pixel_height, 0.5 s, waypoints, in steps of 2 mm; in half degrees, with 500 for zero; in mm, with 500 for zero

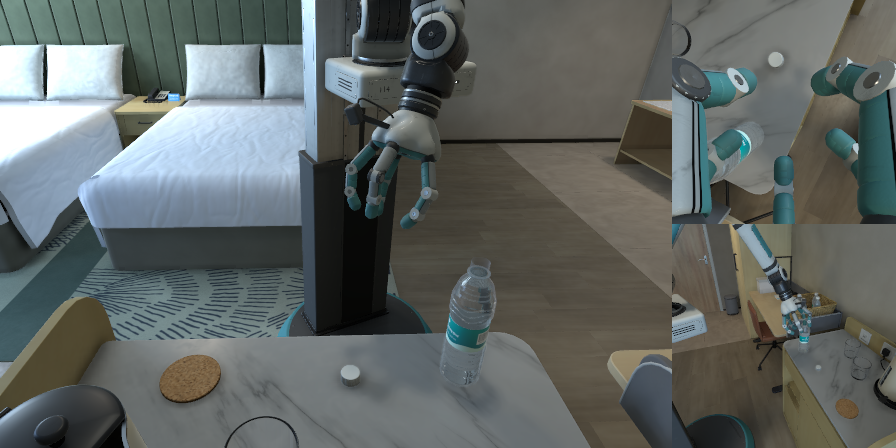R 75 298 580, -30 89 -35, 47 45 75, 73, tips 0 -45 147, 43 -14 146, 26 36 147, -26 36 147, -43 -14 146. Camera 1362, 0 48 87, 100 0 0

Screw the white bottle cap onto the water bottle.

R355259501494549455501t500500500i501500500m501500500r499500500l499500500
